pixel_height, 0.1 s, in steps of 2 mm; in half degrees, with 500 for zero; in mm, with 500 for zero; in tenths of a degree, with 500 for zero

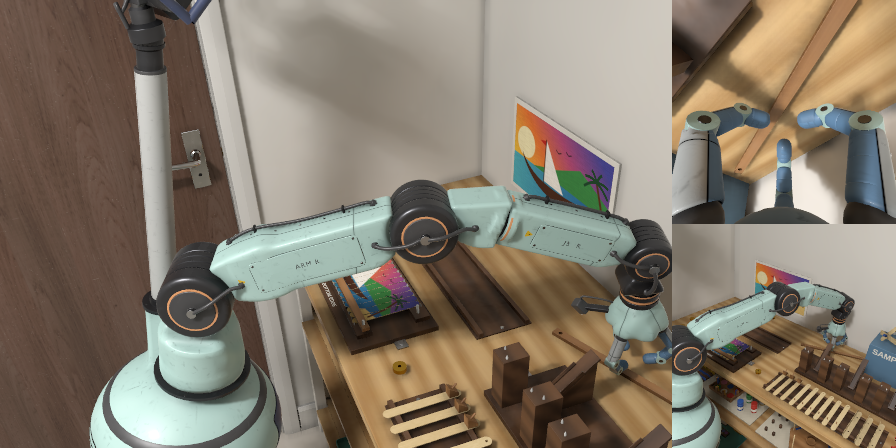R 435 878 856, 8 99 7, 79 -11 61, 34, tips 0 -25 132, 22 12 132, -22 13 132. Base. Camera 1691, -5 54 84, 100 10 0

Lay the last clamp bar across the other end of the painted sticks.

R630360405500500500499t500500501i500500500m500500500 B500500500
